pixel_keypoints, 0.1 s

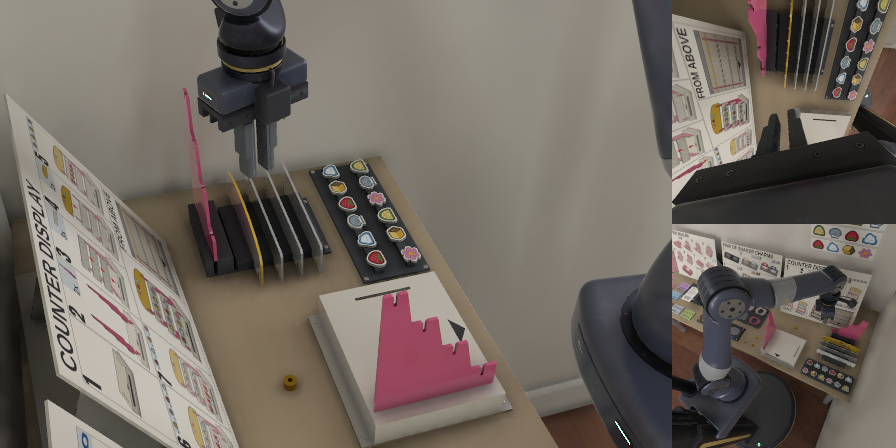R -88 -70 993, -2 76 65, 77 -40 50, 14. Base. Camera 788, 3 -76 -65

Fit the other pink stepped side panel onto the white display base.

R393247522385391523412379519 B500500500
